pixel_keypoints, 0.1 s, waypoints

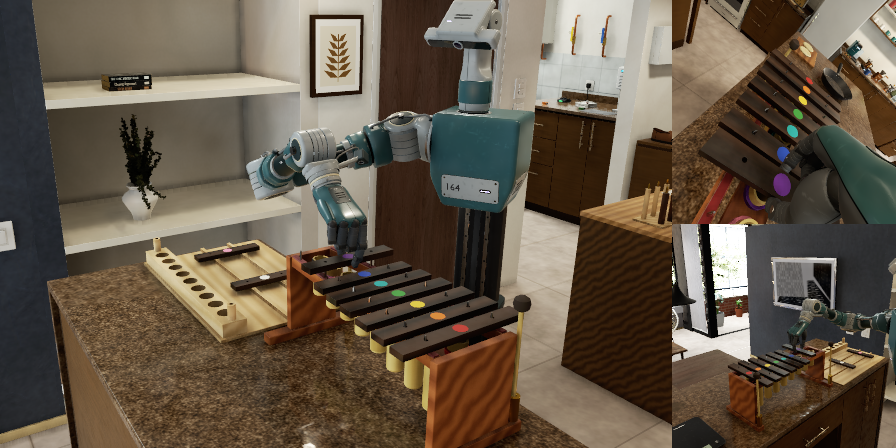R 24 63 1223, -1 95 30, 54 25 -80, 15, tips 16 26 124, 16 67 125, 7 45 62, -10 42 56, -22 41 51. Base. Camera 663, 1 -95 -32

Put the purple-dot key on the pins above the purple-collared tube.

R512460500508548497515553506t501516496i502485496r501499501l501499501 B500500500
